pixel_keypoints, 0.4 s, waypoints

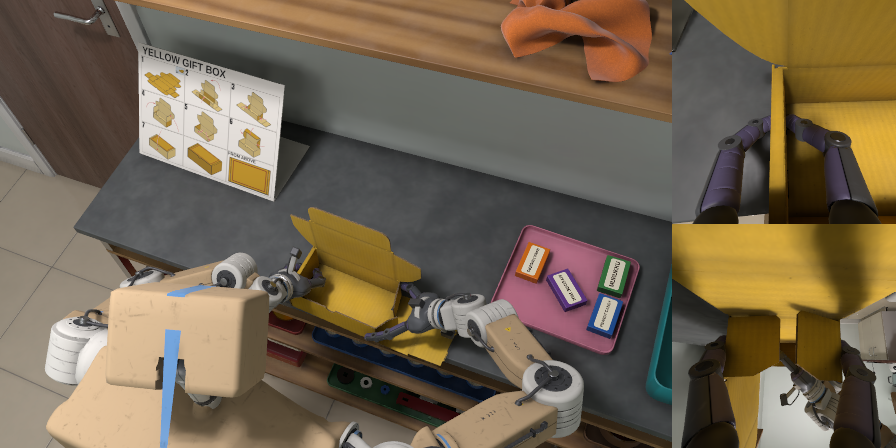R 106 186 1509, -65 5 76, -47 77 -45, 122, tips 0 -70 147, 0 68 148. L -54 107 1606, 41 -17 90, 88 33 -34, 5, tips 0 8 144, 0 -13 146. Base. Camera 1397, -11 -55 -83

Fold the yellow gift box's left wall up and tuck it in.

R587629501559591499533662504t500520504i500468504 L451591501479571501473567500t500496499i500511496 B500500500
